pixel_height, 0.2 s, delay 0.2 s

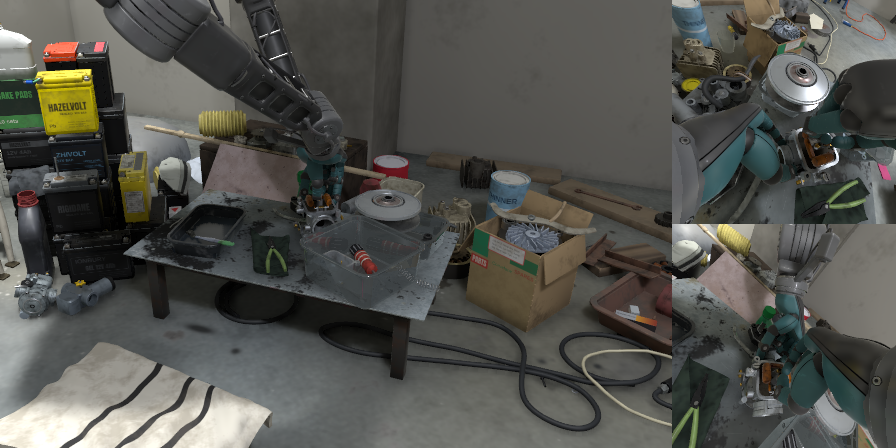R -17 538 1145, 1 100 0, 23 0 97, 0, tips 19 38 107, 19 54 109, 7 45 62, -10 44 55. L -31 580 1193, -25 66 -71, -88 -46 -11, 18, tips 16 -23 124, 15 -68 125, 7 -45 63, -10 -43 56. Base. Camera 639, 1 46 89, 100 -2 0

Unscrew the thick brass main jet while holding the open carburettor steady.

R321198099500500500505t499495500i499509499m500498508r500497507 L315205059500500500485t501490498i501508498m500500500r500500500 B500500500
